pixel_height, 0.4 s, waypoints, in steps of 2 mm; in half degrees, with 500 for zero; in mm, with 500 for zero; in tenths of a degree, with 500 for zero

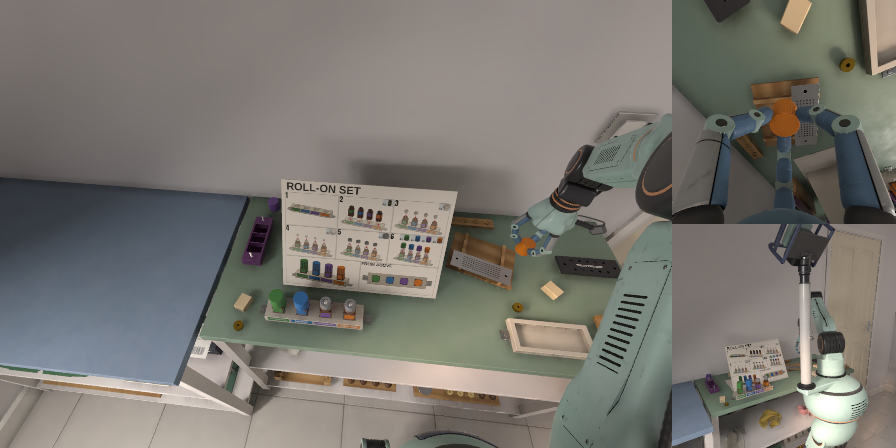R 499 632 438, 0 100 0, -88 0 -48, 30, tips 0 -23 147, 20 12 146, -19 11 146. Base. Camera 1562, 0 78 62, 100 0 0

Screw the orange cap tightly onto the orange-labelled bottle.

R491240501500454500485t500507497i491494496m509495496 B500500500
